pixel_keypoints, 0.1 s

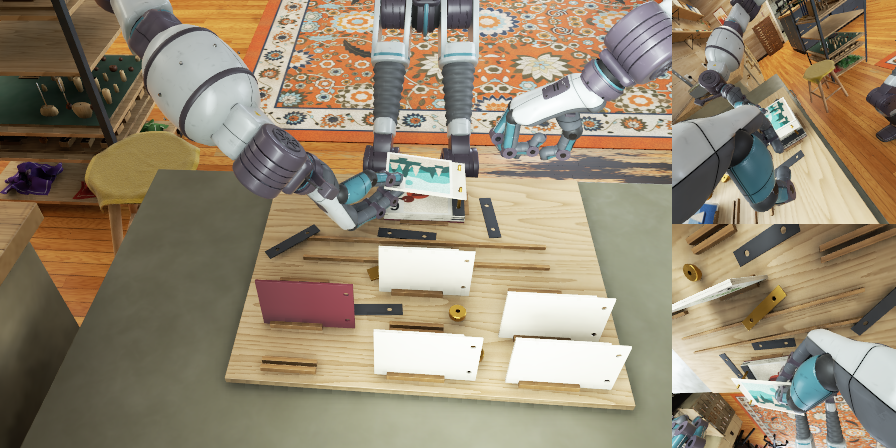R 96 -66 1042, 84 -34 43, -5 74 67, 0, tips 22 47 153, 30 68 154, 6 67 155. L 321 -107 1013, 6 71 71, 99 4 -12, 13, tips 24 -35 134, 26 -82 135, 9 -54 93. Base. Camera 772, -5 -71 -70

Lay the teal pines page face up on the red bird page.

R496478502t500513495i500491497m500495497 L704310500t501501500i500500500m500500500 B500500500
